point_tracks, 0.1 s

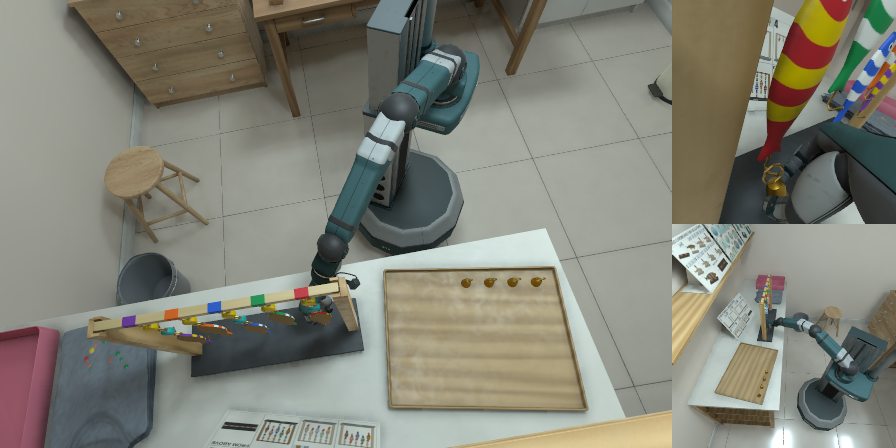R -38 258 1037, 27 64 72, -82 54 -18, 8, tips 15 31 124, 15 63 125, 7 45 63. Base. Camera 1908, -10 -40 -91
0: (307.5, 294.3, 0.951)
1: (325.6, 313.3, 1.040)
2: (317.2, 319.3, 1.035)
3: (0.015, 0.031, 0.124)
4: (0.015, 0.063, 0.125)
5: (0.007, 0.045, 0.063)
base: (0.000, 0.000, 0.000)

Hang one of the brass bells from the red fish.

0: (307.6, 296.1, 0.958)
1: (324.4, 315.8, 1.045)
2: (318.4, 320.1, 1.042)
3: (0.015, 0.038, 0.122)
4: (0.016, 0.056, 0.123)
